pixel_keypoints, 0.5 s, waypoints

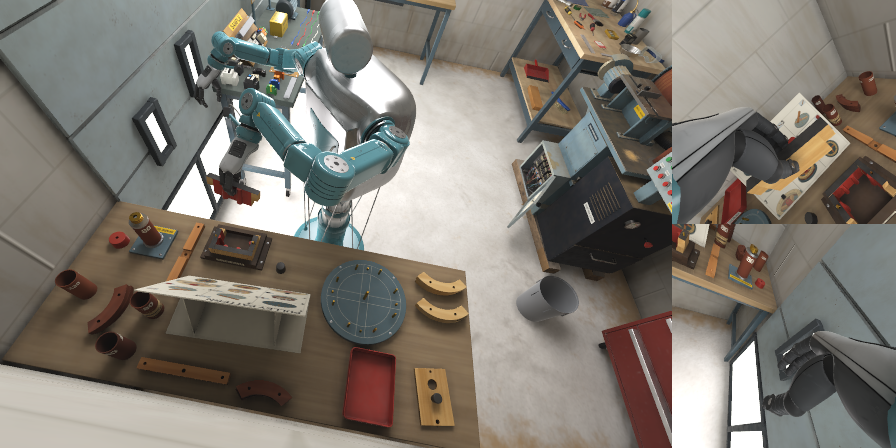R -513 -506 1240, -12 53 84, -76 50 -42, 45, tips 15 17 125, 21 77 126, 4 77 125. L -283 -105 825, -23 62 75, 28 -70 66, 13, tips 15 -33 124, 21 -61 126, 4 -61 125. Base. Camera 1877, 11 -54 -83

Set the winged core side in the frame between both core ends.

R368275500384311502367320497t500500500i500500500m500500500 L393411640396453618393459629t503480493i499514495m500506498 B500500500
